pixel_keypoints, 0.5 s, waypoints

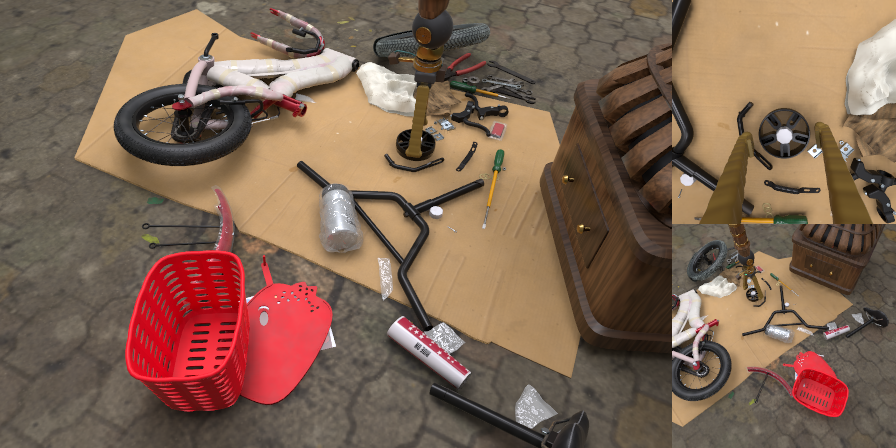R 224 -244 1554, -1 68 73, 22 -71 67, 123. Camera 1033, 1 -67 -74

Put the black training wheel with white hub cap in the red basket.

R584326513575402513582355512
